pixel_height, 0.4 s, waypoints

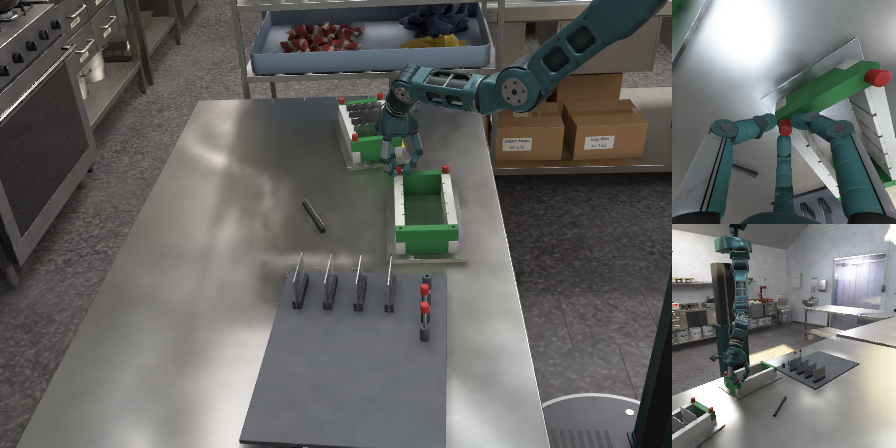R 89 866 1528, 1 100 -3, 41 -3 -91, 21, tips 0 -19 152, 16 9 152, -16 9 152. Base. Camera 953, -4 55 83, 100 6 0

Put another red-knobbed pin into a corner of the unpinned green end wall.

R397159110500500500511t500494501i505502501m495502501 B500500500
